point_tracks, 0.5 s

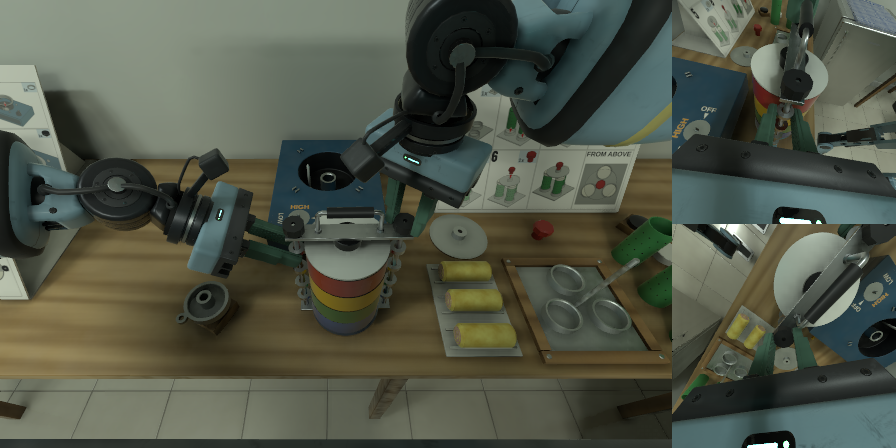R 87 -7 381, 1 64 77, -79 -47 40, 26. L -61 36 427, 86 32 40, 1 77 -63, 21. Base. Head 0 50. Camera 1322, 0 -64 -77
0: (426.3, 134.4, 0.288)
1: (421.6, 226.4, 0.371)
2: (389.2, 209.4, 0.390)
10: (202.7, 221.1, 0.379)
11: (290.2, 261.6, 0.414)
12: (292.7, 237.2, 0.440)
base: (0.000, 0.000, 0.000)
head: (0.001, 0.874)

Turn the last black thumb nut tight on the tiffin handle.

0: (425.5, 134.3, 0.289)
1: (403.4, 223.5, 0.375)
2: (405.4, 211.7, 0.387)
10: (202.7, 221.1, 0.379)
11: (290.8, 255.2, 0.421)
12: (292.0, 243.1, 0.433)
head: (0.002, 0.874)
